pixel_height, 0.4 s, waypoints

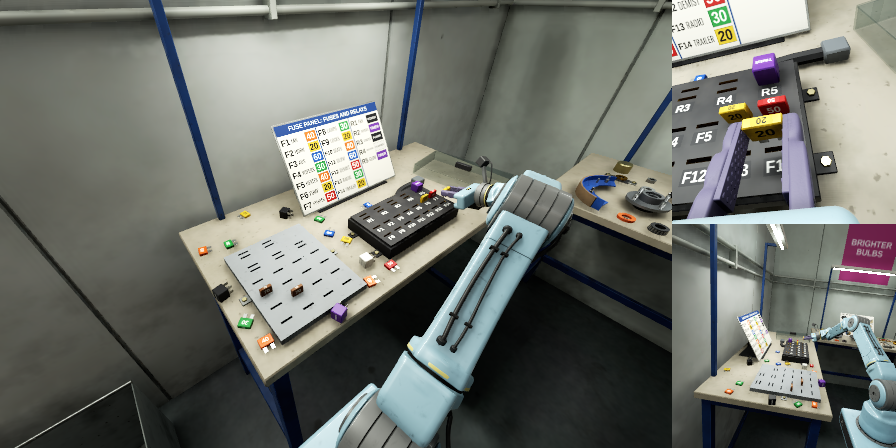R 356 473 766, -60 29 75, 78 0 62, 28. Base. Head -38 38. Camera 561, 0 62 78, 100 0 0

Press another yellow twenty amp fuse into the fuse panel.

R450192077500500500472 B500500500
